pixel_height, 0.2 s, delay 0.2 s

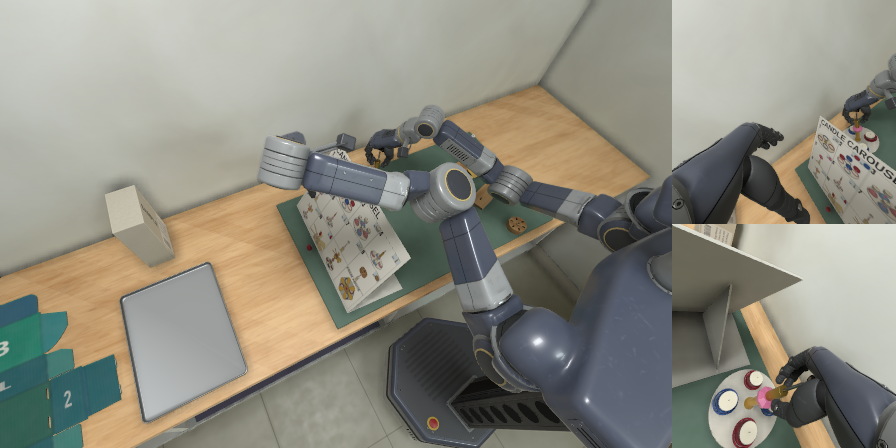R 169 822 727, 1 100 0, -88 1 47, 21, tips 15 29 125, 23 64 125, 6 64 125, -10 41 66, -21 39 60. L -44 563 471, 17 97 15, 28 10 -96, 96, tips 15 12 123, 21 -106 124, 4 -106 125, -13 -107 122, -28 -104 102. Base. Camera 981, 3 86 51, 100 -4 0

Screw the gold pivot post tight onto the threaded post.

R377161160500420501500t500500500i500501500m500500500r500500500l500500500 L304169418500500500500
